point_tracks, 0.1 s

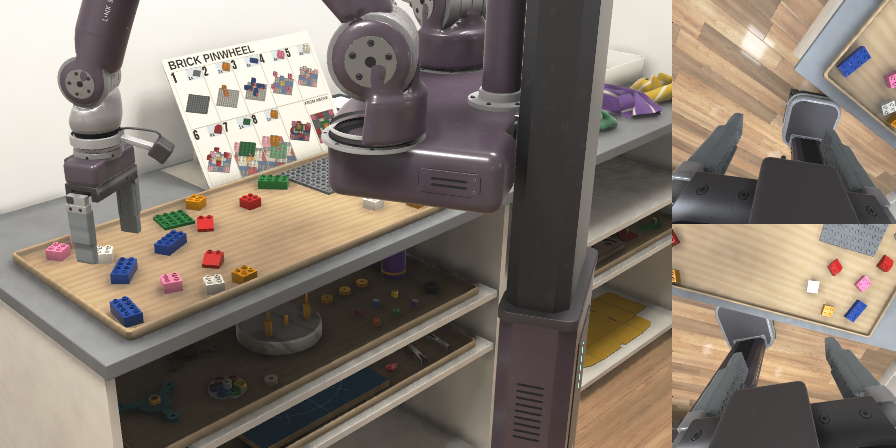R 73 -275 1691, 1 92 40, 35 -38 85, 94. L -307 19 1257, 1 92 40, 36 -38 85, 94. Base. Camera 742, -1 -92 -40
0: (375.4, 5.3, 1.643)
1: (364.9, 79.6, 1.642)
2: (384.8, 64.5, 1.740)
10: (98.3, 153.4, 1.209)
11: (131.2, 221.2, 1.306)
12: (83.7, 254.4, 1.208)
base: (0.000, 0.000, 0.000)

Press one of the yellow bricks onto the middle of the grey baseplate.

0: (375.9, 5.3, 1.643)
1: (365.2, 79.6, 1.643)
2: (385.1, 64.5, 1.740)
10: (98.9, 152.9, 1.209)
11: (131.7, 220.8, 1.306)
12: (84.2, 253.9, 1.209)
base: (-0.014, -0.014, 0.100)
